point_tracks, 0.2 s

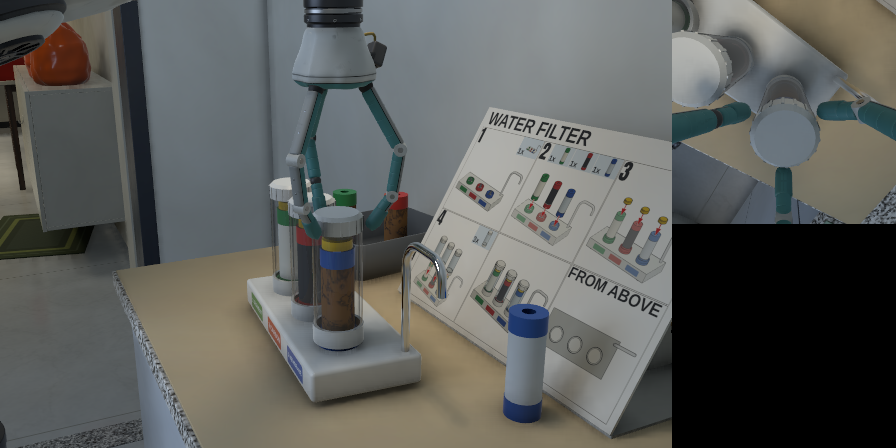R 0 -5 786, 1 96 29, 43 26 -86, 63, tips 0 -38 199, 33 19 199, -33 19 199. Base. Camera 409, -1 -96 -29
0: (333.7, 107.5, 0.751)
1: (319.2, 209.0, 0.822)
2: (352.5, 228.1, 0.750)
3: (0.000, -0.038, 0.199)
4: (0.033, 0.019, 0.199)
5: (-0.033, 0.019, 0.199)
base: (0.000, 0.000, 0.000)

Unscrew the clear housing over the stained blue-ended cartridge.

0: (334.3, 108.1, 0.751)
1: (319.9, 209.3, 0.823)
2: (352.8, 228.7, 0.750)
